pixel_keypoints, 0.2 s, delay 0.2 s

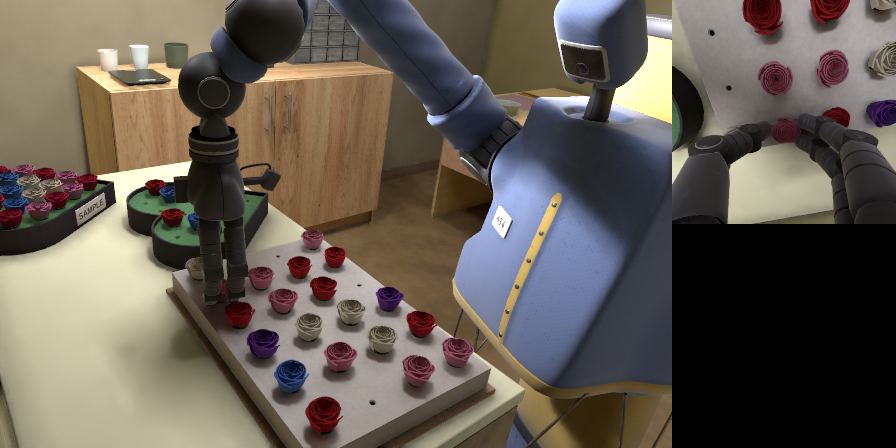R -163 77 733, -7 90 42, 37 42 -83, 31, tips 0 -27 177, 15 26 178, -15 26 179. Base. Camera 1256, 8 -89 -44

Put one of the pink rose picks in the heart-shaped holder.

R379454494380566485384584504t500509497i500494498m500494498 B500500500
